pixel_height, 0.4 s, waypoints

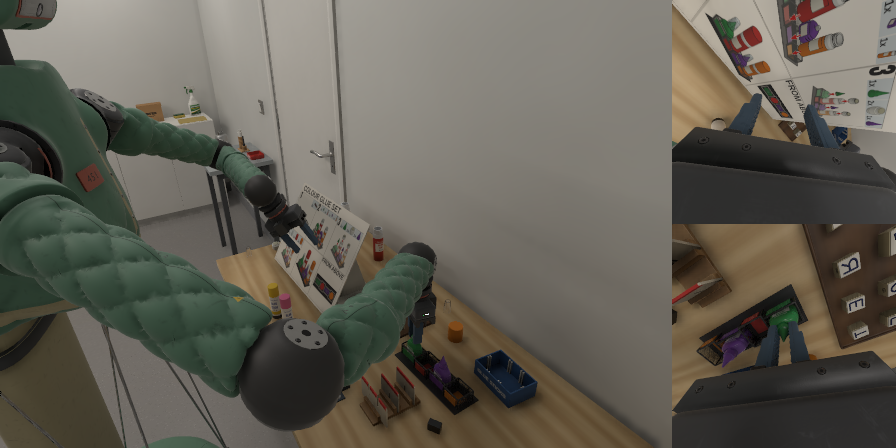R 146 685 769, 1 100 0, -24 0 97, 15. L -129 575 1056, 50 86 3, 84 -48 -25, 60. Base. Camera 756, -3 44 90, 100 7 0

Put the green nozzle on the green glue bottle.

R414335068501600501493 L304244181 B500500500
